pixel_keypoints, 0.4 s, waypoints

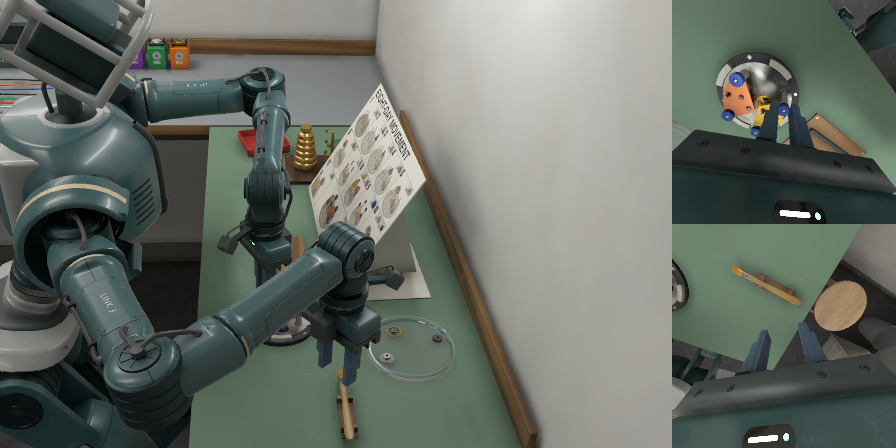R 2 208 1133, -5 83 55, 70 42 -57, 40. L -129 115 1417, -5 84 55, -54 -49 69, 15. Base. Camera 935, 5 -84 -55

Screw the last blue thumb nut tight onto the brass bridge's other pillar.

R505615500 L429511500426588497430598503 B500500500
